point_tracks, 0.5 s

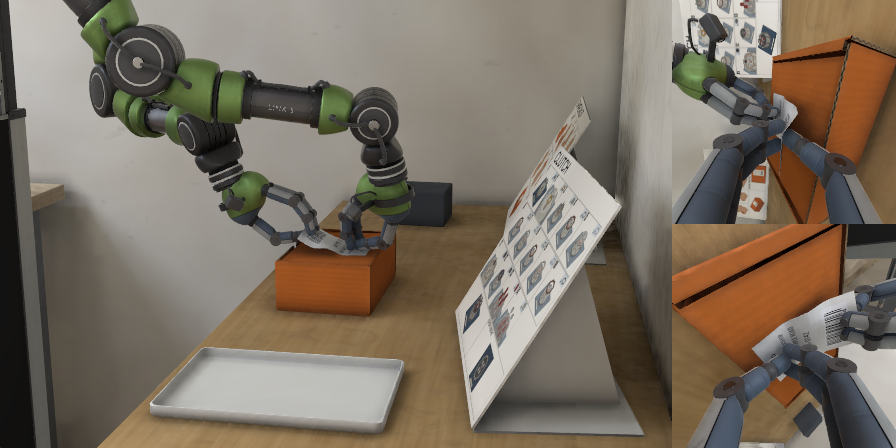R 39 30 1589, -31 65 69, -74 -62 25, 0, tips 0 -1 143, 12 7 146, -12 5 147. L -48 11 1604, 87 48 -10, -43 85 30, 0, tips 0 5 146, 12 -7 147, -12 -7 146. Base. Camera 1367, -1 -97 -23
0: (384.8, 191.6, 1.506)
1: (363.6, 245.4, 1.586)
2: (354.4, 237.6, 1.591)
3: (0.000, -0.001, 0.143)
4: (0.012, 0.007, 0.146)
5: (-0.012, 0.005, 0.147)
10: (242.4, 194.6, 1.616)
11: (303.2, 234.7, 1.607)
12: (308.3, 224.3, 1.601)
13: (0.000, 0.005, 0.146)
14: (0.012, -0.007, 0.147)
15: (-0.012, -0.007, 0.146)
base: (0.000, 0.000, 0.000)

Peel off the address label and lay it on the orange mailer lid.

0: (383.2, 198.9, 1.509)
1: (362.1, 252.3, 1.589)
2: (352.9, 244.5, 1.594)
3: (0.000, 0.000, 0.143)
4: (0.012, 0.004, 0.145)
5: (-0.012, -0.001, 0.145)
10: (242.1, 194.5, 1.616)
11: (302.7, 234.9, 1.608)
12: (308.0, 224.3, 1.601)
13: (0.000, -0.007, 0.140)
14: (0.012, 0.004, 0.142)
15: (-0.012, 0.002, 0.141)
